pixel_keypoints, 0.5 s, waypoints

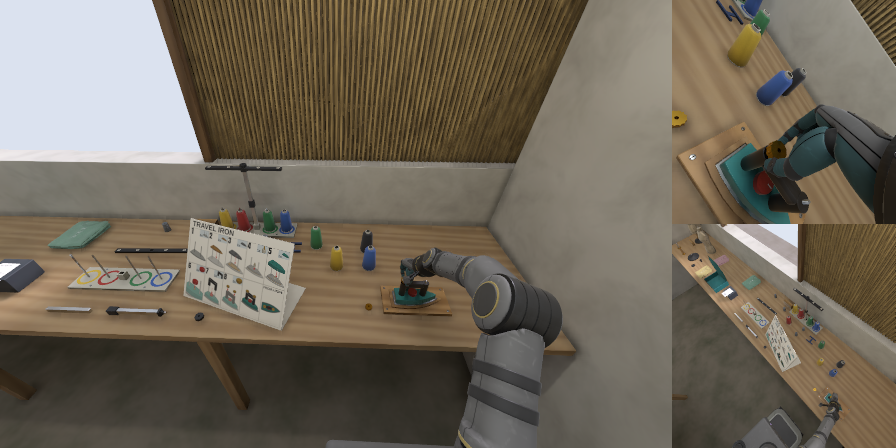R 240 191 876, 0 79 61, -22 -59 77, 13, tips 13 22 105, 12 57 106, 5 38 58. Base. Camera 1575, 0 -81 -59

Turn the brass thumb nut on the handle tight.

R574543500569584504567577495t483504500i516495499m500500499 B500500500
